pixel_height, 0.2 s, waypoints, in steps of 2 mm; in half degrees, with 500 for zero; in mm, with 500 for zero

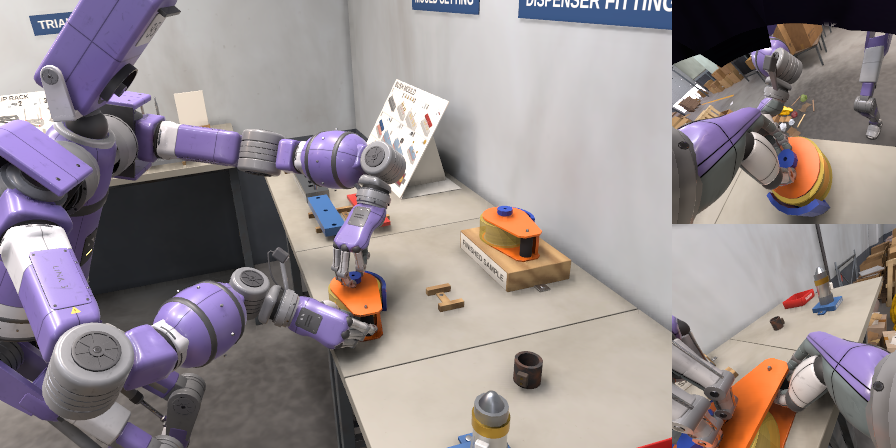R 7 566 784, 67 55 50, 60 0 -80, 8, tips 15 30 124, 15 62 125, 7 45 62, -10 43 56. L -8 514 872, 0 100 0, 57 0 82, 23, tips 15 -28 124, 24 -66 125, 6 -65 125, -10 -42 56. Camera 1390, -3 42 91, 100 8 0

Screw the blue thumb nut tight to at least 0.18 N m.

R365324412500500500492t503522492i504479492m500500500r500500500 L353274438500497500486t500498499i499501500m500501500r500500501
